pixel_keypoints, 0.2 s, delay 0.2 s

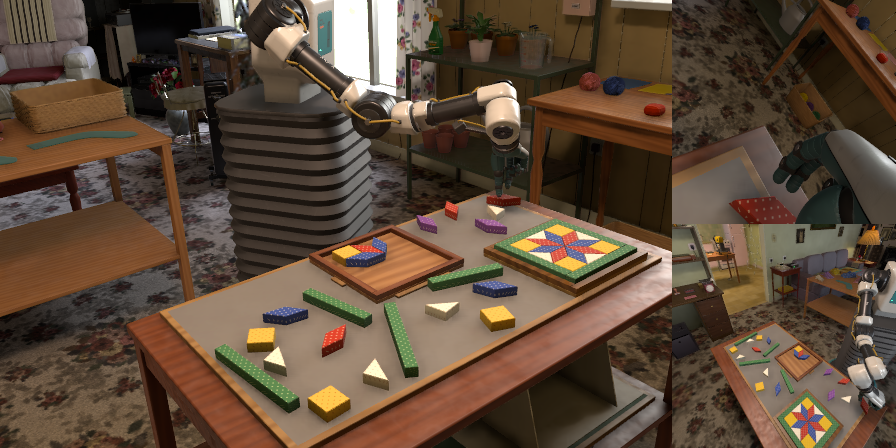R 402 -90 1623, 5 91 40, 41 -39 82, 41, tips 15 19 125, 24 75 125, 6 75 126, -10 40 66, -21 39 60. Base. Camera 656, -5 -91 -41

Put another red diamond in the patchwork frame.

R665383506660461504666446507t500500500i500500500r500500500l500500500 B500500500
